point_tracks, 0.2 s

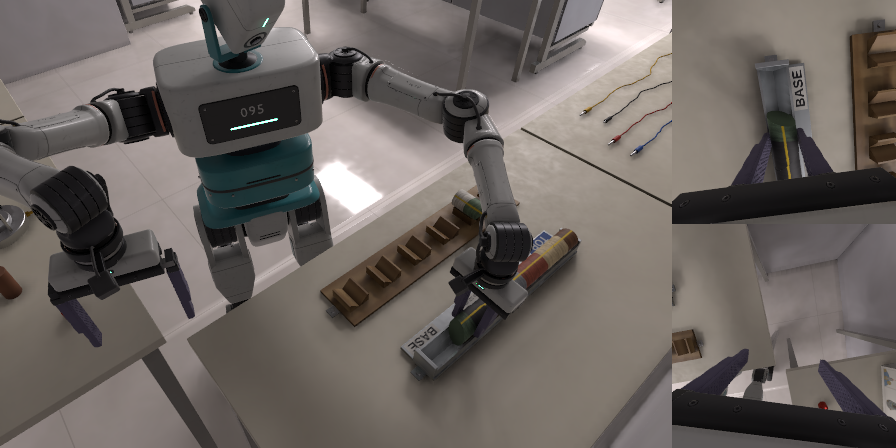R -297 151 718, 3 69 72, -94 26 -22, 128. L 269 195 945, -2 64 77, -64 -60 49, 47. Base. Camera 874, -3 -69 -72
0: (113.5, 273.3, 0.632)
1: (190.6, 306.5, 0.735)
2: (91.6, 336.5, 0.702)
10: (483.5, 287.5, 0.853)
11: (455.4, 308.0, 0.962)
12: (481.0, 331.1, 0.929)
base: (0.000, 0.000, 0.000)

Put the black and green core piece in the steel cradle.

0: (113.4, 273.1, 0.632)
1: (190.6, 306.4, 0.735)
2: (91.5, 336.3, 0.702)
10: (484.2, 286.9, 0.854)
11: (457.9, 309.1, 0.960)
12: (479.6, 328.8, 0.932)
